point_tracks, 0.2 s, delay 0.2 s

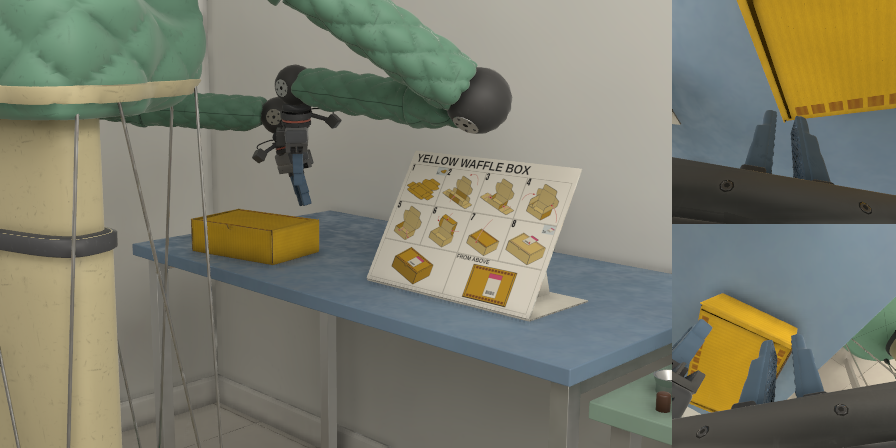R -83 -102 2136, 2 95 32, 1 32 -95, 16. L -75 -57 2285, 28 95 11, -37 0 93, 16. Base. Camera 509, -1 -98 -19
0: (295.7, 124.3, 2.097)
1: (297.8, 175.0, 2.153)
2: (297.3, 179.5, 2.119)
10: (288.9, 150.6, 2.271)
11: (300.7, 199.3, 2.302)
12: (305.9, 199.0, 2.268)
base: (0.000, 0.000, 0.000)

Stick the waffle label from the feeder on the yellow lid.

0: (307.5, 123.6, 2.066)
1: (306.1, 170.5, 2.139)
2: (314.0, 176.6, 2.111)
10: (313.5, 153.3, 2.226)
11: (333.1, 195.4, 2.285)
12: (333.0, 200.9, 2.252)
